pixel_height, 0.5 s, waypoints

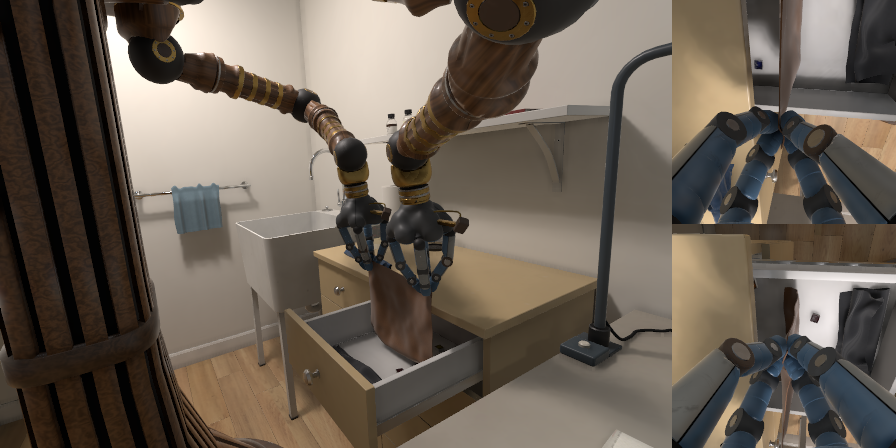R 173 266 680, 12 99 7, -96 10 27, 0, tips 0 -8 180, 11 3 183, 0 12 181, -11 -1 183. L 69 266 861, 12 99 7, -26 10 -96, 1, tips 0 8 182, 14 -5 181, 1 -12 181, -10 -1 183. Base. Camera 494, -1 18 98, 100 7 0

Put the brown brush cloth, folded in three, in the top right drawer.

R403299207495500507499t500515491i473497484m500476485r526501484 L349273208495500508499t500481489i476505486m498522486r526501484
